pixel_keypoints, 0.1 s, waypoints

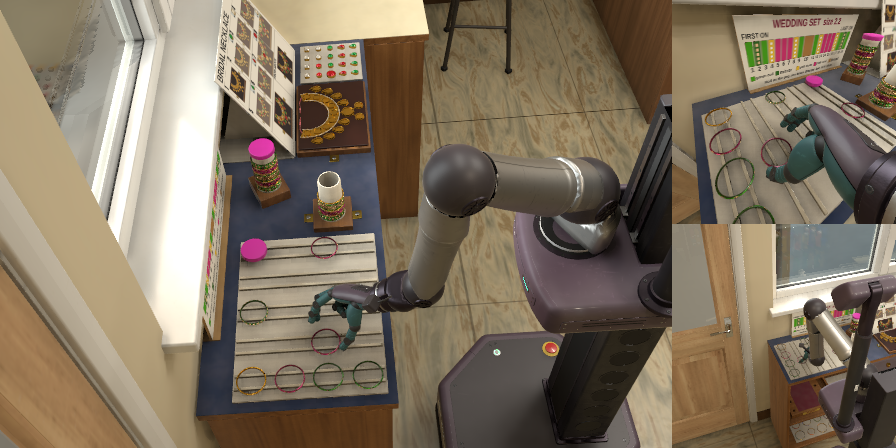R -12 211 1427, -40 80 45, -68 -59 43, 69, tips 15 5 125, 23 89 126, 7 89 126, -10 40 66, -21 39 59. Base. Camera 1297, -6 -62 -78

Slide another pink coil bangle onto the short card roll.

R513598507505690506473643507t500500500i500500500m500500500r500500500l499500500 B500500500
